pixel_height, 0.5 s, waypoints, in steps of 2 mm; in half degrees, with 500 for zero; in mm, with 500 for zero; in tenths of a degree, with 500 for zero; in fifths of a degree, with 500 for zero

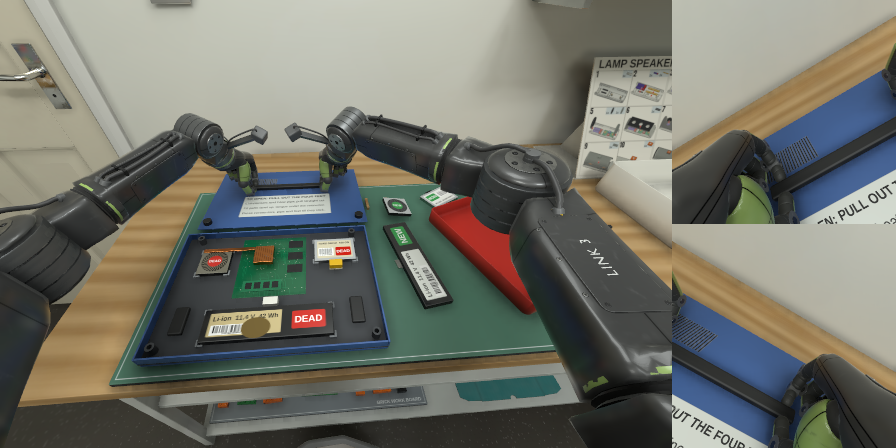R -34 414 580, -18 98 -7, -7 5 100, 4, tips 17 32 107, 18 59 109, 6 45 63, -10 42 56, -22 42 51. L -207 415 568, 17 99 -3, 7 -4 -100, 5, tips 17 -33 106, 18 -59 108, 7 -45 62, -10 -42 56, -22 -42 51. Base. Head -7 43. Camera 1207, 0 68 73, 100 0 0

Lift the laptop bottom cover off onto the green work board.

R321187396500500500496t501512493i502487492m500500500r500500500l500500500 L254189396500500500495t501488494i502513493m500501501r500500500l501500501 B500500500
